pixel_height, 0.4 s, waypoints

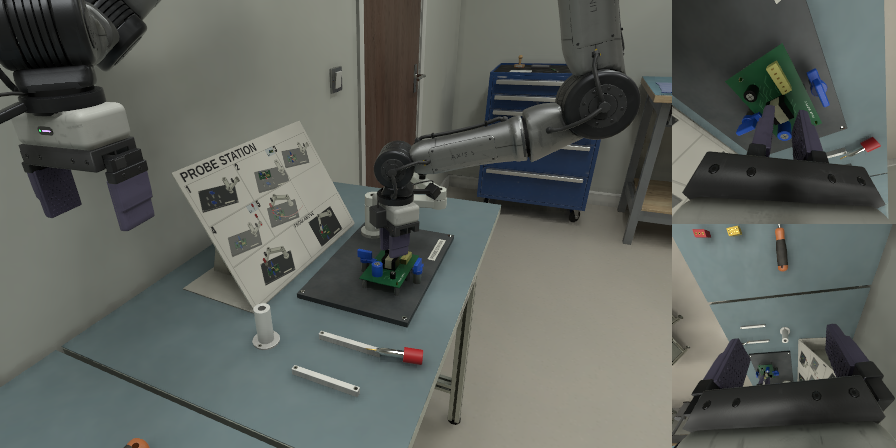R -256 177 421, 0 100 0, -93 0 37, 94. L 99 438 777, 0 100 0, 39 1 -92, 25. Base. Camera 523, -2 44 90, 100 4 0

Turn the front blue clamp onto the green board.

L414251082499433499500 B500500500
